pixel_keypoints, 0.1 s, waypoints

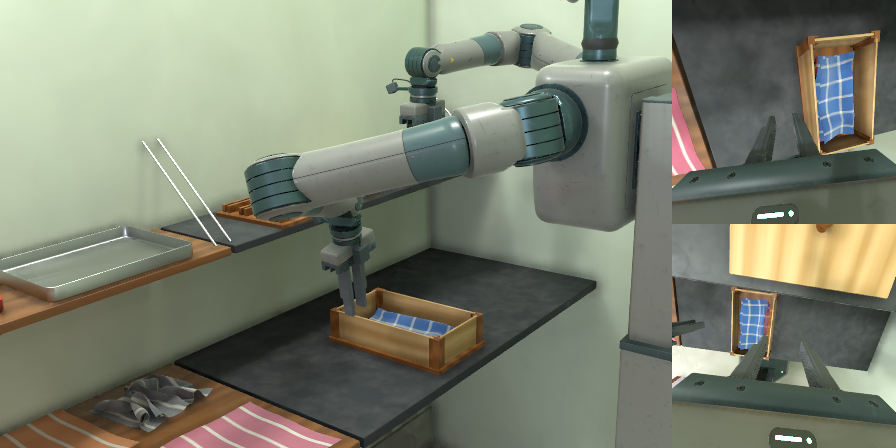R 211 -135 1982, 1 96 28, 65 -22 73, 59. L 43 179 1774, 12 89 45, 62 -42 66, 30. Base. Camera 816, -4 -96 -27

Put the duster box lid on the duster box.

R568334523558408523576400522 L510557481523621481510638481 B500500500
